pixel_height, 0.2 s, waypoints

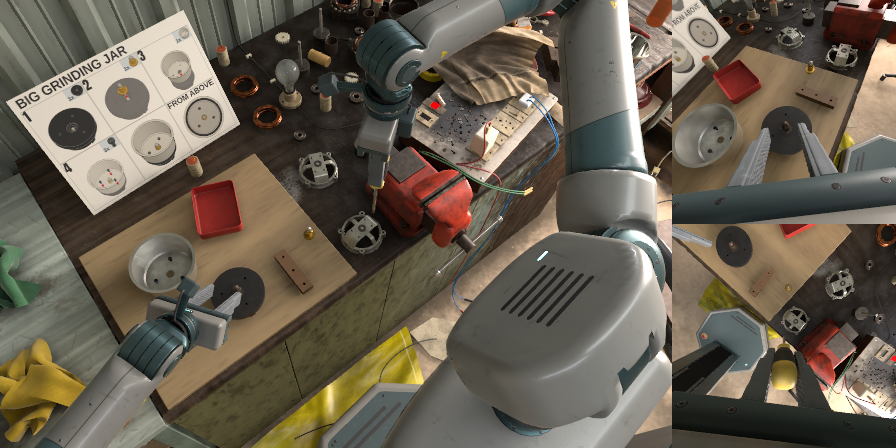R 74 751 514, 1 100 -1, 30 0 95, 29. L -216 947 361, 19 76 62, 96 0 -29, 45. Base. Camera 1080, 0 88 48, 100 0 0

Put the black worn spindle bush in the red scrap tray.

R378170329500500500471 L224294120 B500500500
